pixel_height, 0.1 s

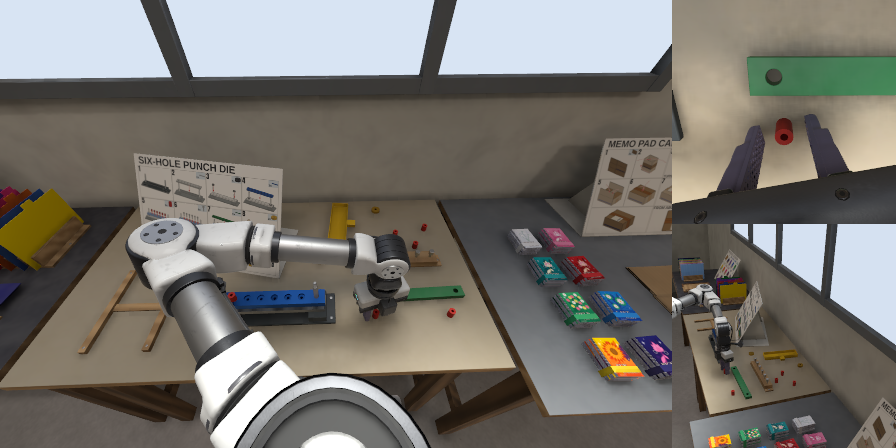R 98 592 287, 0 100 0, 96 0 29, 40. Base. Camera 612, 0 71 71, 100 0 0

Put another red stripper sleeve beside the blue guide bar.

R375311020500500500460 B500500500
